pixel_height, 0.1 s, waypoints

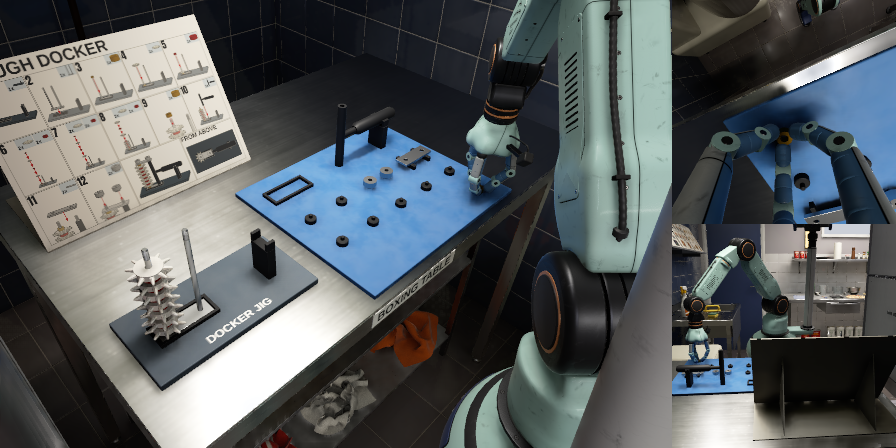R 311 573 812, 0 100 0, -99 0 15, 14, tips 0 -14 146, 14 7 146, -14 7 147. Base. Camera 598, 3 65 76, 100 -4 0

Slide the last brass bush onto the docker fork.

R480184025501500500487t500504498i493497497m507497497 B500500500
